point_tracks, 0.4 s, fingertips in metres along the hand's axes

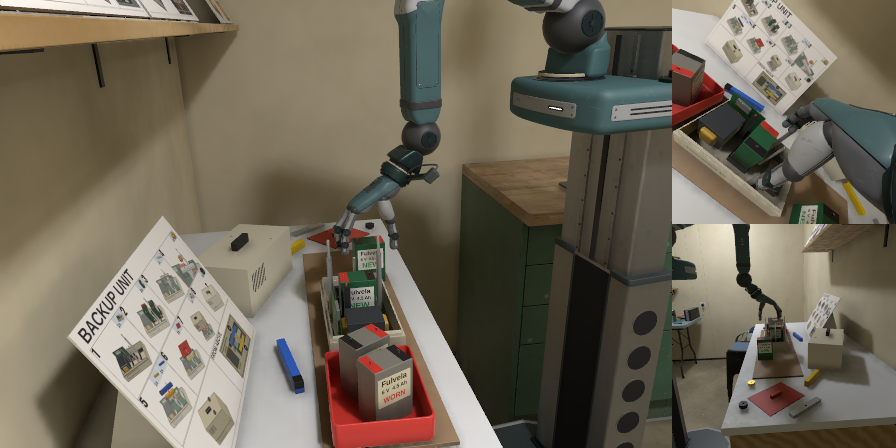R 66 43 1078, 4 97 26, -98 9 -16, 84, tips 15 -3 124, 21 96 125, 4 96 126. Camera 587, -5 -94 -35
0: (366.4, 185.1, 1.047)
1: (393.3, 242.0, 1.087)
2: (342.5, 246.9, 1.070)
3 thumb: (0.015, -0.003, 0.124)
4 index: (0.021, 0.096, 0.125)
5 middle: (0.004, 0.096, 0.126)

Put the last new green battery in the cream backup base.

0: (382.0, 173.2, 1.115)
1: (404.7, 224.7, 1.170)
2: (357.7, 229.1, 1.153)
